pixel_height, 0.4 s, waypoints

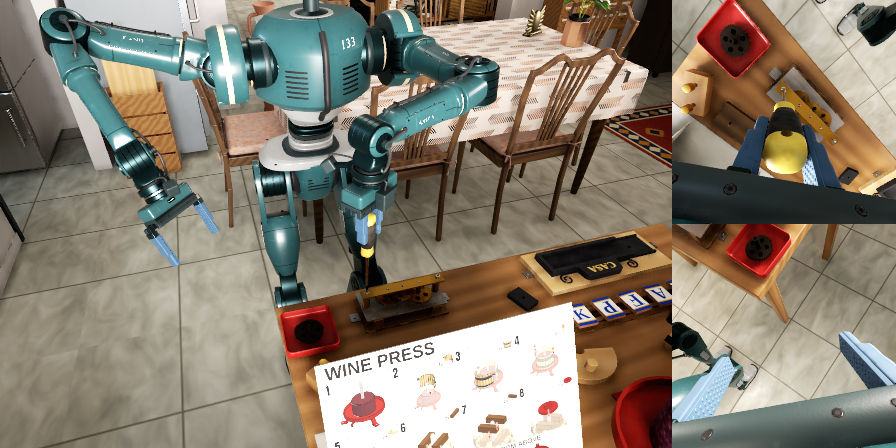R -312 638 759, 45 86 -24, -48 1 -87, 110. L 58 569 706, 2 100 1, 65 -2 76, 33. Base. Camera 816, -1 61 79, 100 1 0

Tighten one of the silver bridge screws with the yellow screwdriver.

R193243177 L368232244499429499467 B500500500
